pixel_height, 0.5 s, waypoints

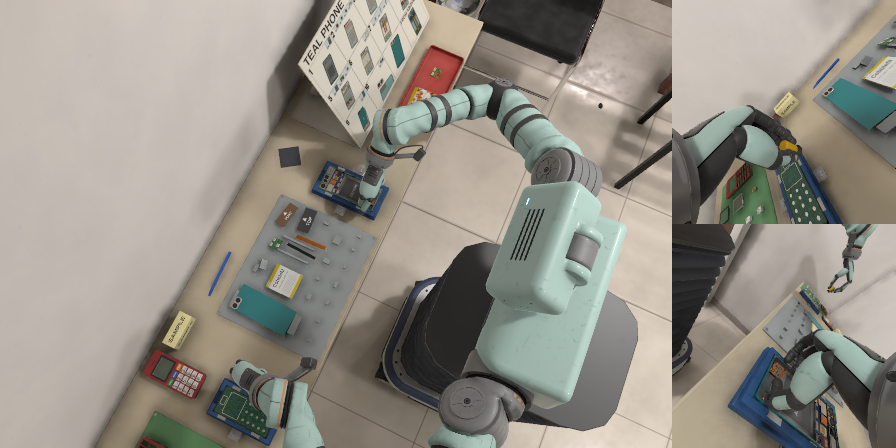R 73 1241 435, -5 99 -11, -46 -12 -88, 17, tips 14 19 90, 14 60 91, 5 37 62. L -163 1136 41, 0 100 0, 90 0 -43, 5, tips 12 -30 105, 20 -48 105, 5 -48 105. Base. Camera 1257, 0 96 29, 100 0 0

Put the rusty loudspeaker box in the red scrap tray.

R368202012500500500499t500501500i500499500m500499500 L253374120500500500495t503482493i497515493m500505498
